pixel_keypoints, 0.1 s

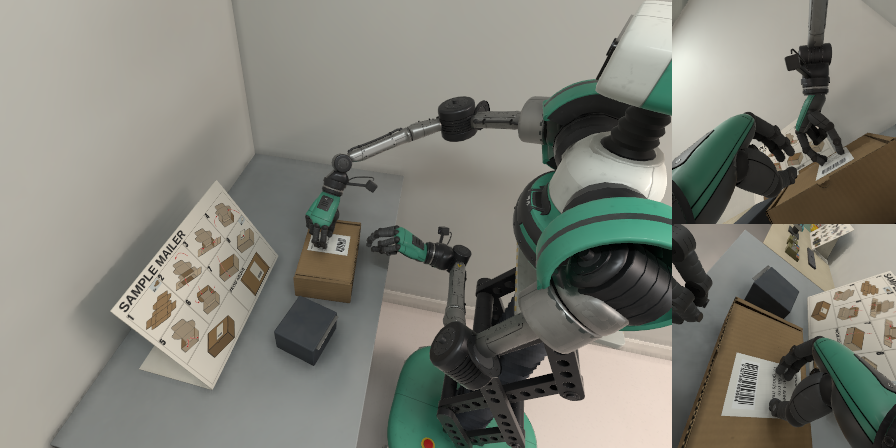R -28 43 1079, -3 72 69, -48 60 -65, 31, tips 13 23 125, 24 70 126, 6 69 125, -10 40 66, -21 39 60. L 101 57 1011, -88 23 41, 45 70 56, 13, tips 15 -33 124, 24 -60 126, 6 -61 125, -10 -40 66, -21 -39 60. Base. Camera 878, 2 -72 -69

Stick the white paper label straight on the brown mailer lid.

R499478503503516505493535500t502500500i500500500m500501501r500500500l500500500 L579515500539537503533523498t500500500i500499500m500500500r500500500l500500500 B500500500
